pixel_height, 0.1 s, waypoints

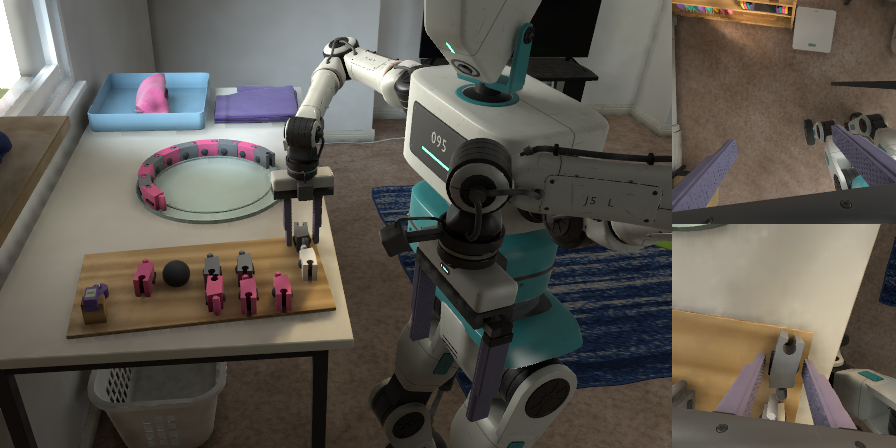R -51 788 1200, 0 100 0, 98 0 22, 50. L 151 546 557, 0 100 0, -37 0 93, 128. Base. Camera 821, 2 53 85, 100 -3 0

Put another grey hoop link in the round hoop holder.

R301237033499499501460 L446366276 B500500500
